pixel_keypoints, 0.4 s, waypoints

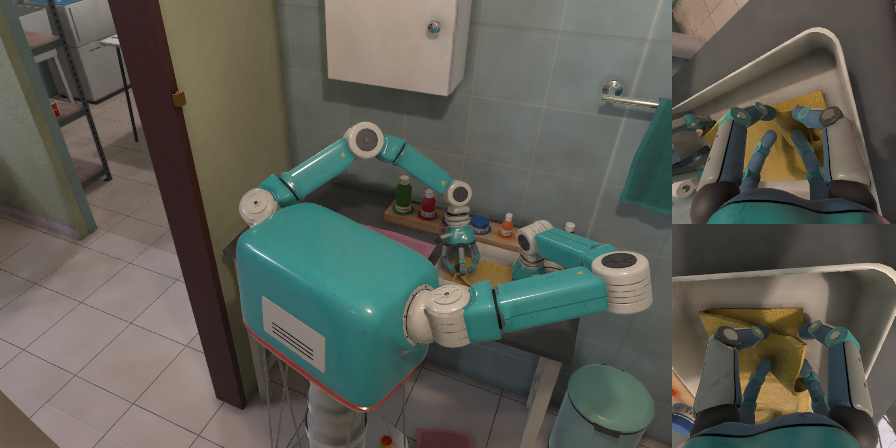R 499 182 1402, 12 70 70, -96 26 -9, 46, tips 0 -30 123, 30 0 123, 0 30 123, -30 0 123. L 347 125 1463, 11 98 18, -98 8 16, 29, tips 0 21 123, 21 0 123, 0 -21 123, -20 0 123. Base. Camera 1020, -3 -81 -59

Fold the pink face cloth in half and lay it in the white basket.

R692551495697591495677600496t500499500i500500500m500500500r499500500 L621496494617560494632559494t500501499i500500500m500500500r500500500 B500500500
